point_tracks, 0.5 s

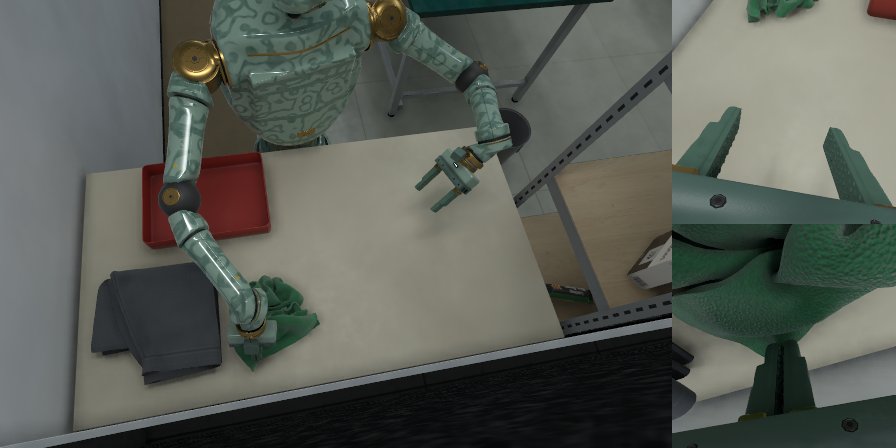R -204 334 1037, -4 74 68, 100 1 6, 3. L 240 -71 1052, -66 64 39, -38 -74 56, 71. Base. Camera 1136, 6 -37 -93
0: (251.0, 327.0, 0.956)
1: (251.1, 353.4, 1.036)
2: (260.1, 353.3, 1.037)
10: (463.3, 163.5, 1.005)
11: (418.5, 183.8, 1.078)
12: (436.2, 208.2, 1.027)
base: (0.000, 0.000, 0.000)

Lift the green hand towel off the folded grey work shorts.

0: (250.6, 321.6, 0.930)
1: (250.9, 350.3, 1.008)
2: (260.3, 350.0, 1.010)
10: (463.4, 163.4, 1.005)
11: (418.5, 183.8, 1.078)
12: (436.3, 208.1, 1.027)
